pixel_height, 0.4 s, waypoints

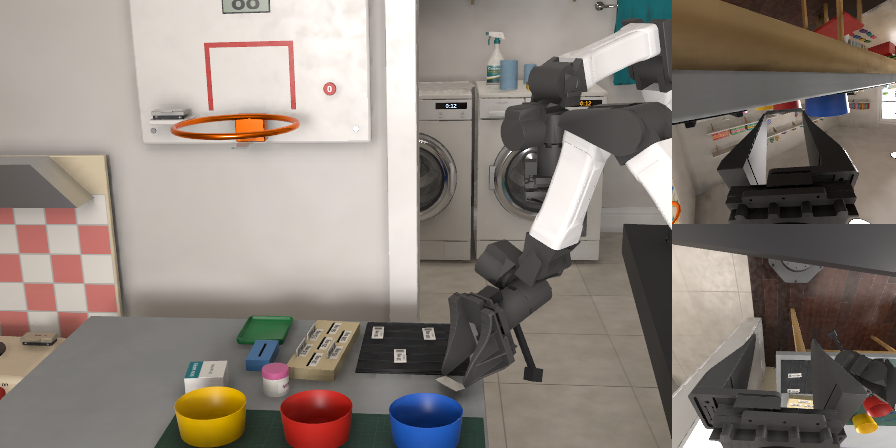R 407 403 1397, 4 100 1, -21 2 -98, 75. L 169 578 1184, -79 35 -50, 52 -3 -85, 49. Camera 603, -1 27 96, 100 3 0

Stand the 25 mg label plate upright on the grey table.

L451352063515534476490
